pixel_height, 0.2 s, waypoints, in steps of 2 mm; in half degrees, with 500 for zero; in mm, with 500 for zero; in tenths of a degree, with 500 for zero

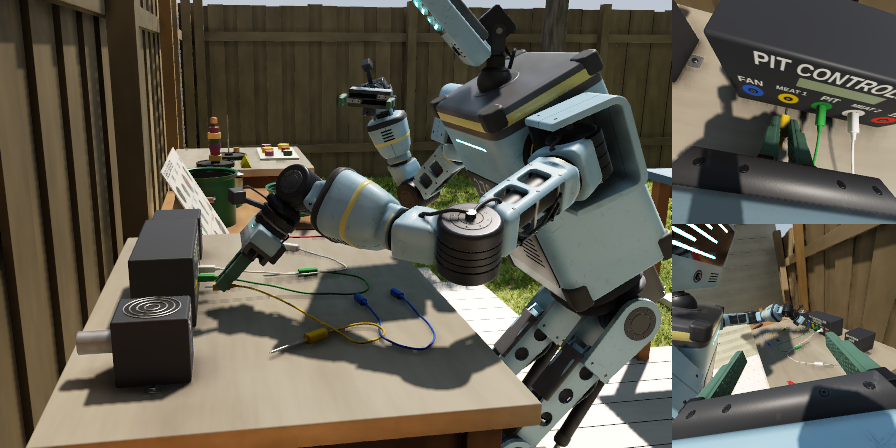R 72 124 1718, -19 7 -98, -98 -6 19, 110. L -192 382 1101, -65 75 -11, -17 0 99, 12. Base. Camera 1281, 0 25 97, 100 0 0

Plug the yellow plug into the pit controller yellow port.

L219281449500500500488 B500500500
